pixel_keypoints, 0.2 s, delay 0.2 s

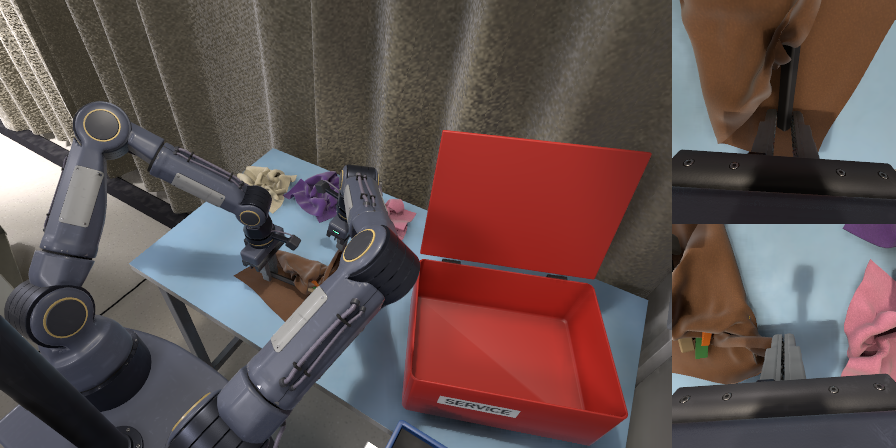R 15 49 1067, -15 61 77, 53 -61 59, 1. L -164 121 1066, 5 71 70, -49 63 -60, 16. Base. Camera 868, 0 -70 -72

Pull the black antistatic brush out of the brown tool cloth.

R513480495504528497506523493 L423527493429579498433571489 B500500500
